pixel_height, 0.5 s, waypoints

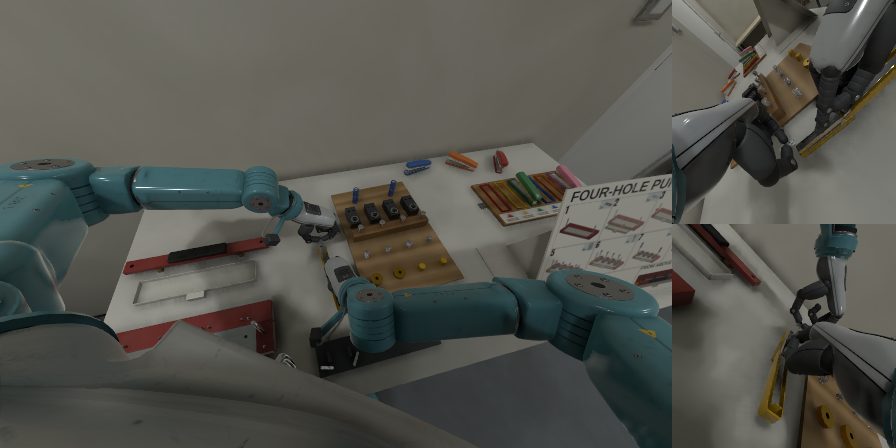R 0 518 204, -4 99 12, -28 -13 95, 0, tips 27 82 89, 22 114 121, 6 43 75. L -37 498 317, 0 100 -2, -96 0 -28, 0, tips 17 -34 106, 19 -54 108, 7 -44 63. Base. Camera 533, 0 80 60, 100 0 0

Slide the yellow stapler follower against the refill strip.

R335285011498500499500t500502498i501490504m500500500 L323250015497499499501t501495498i501505497m500500500 B500500500
